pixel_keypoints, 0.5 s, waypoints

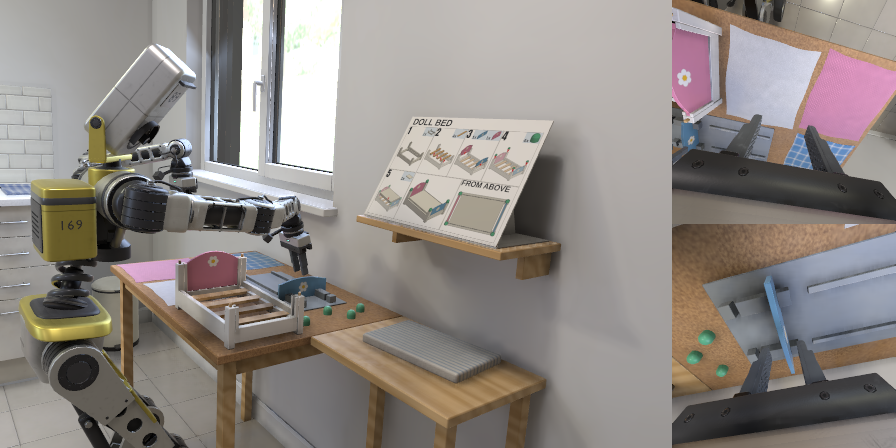R -111 142 1717, 15 93 32, -60 -17 78, 36. L -488 -34 1768, 2 97 23, -61 -17 78, 60. Base. Camera 547, 6 -98 -18

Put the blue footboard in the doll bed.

R456537505 B500500500
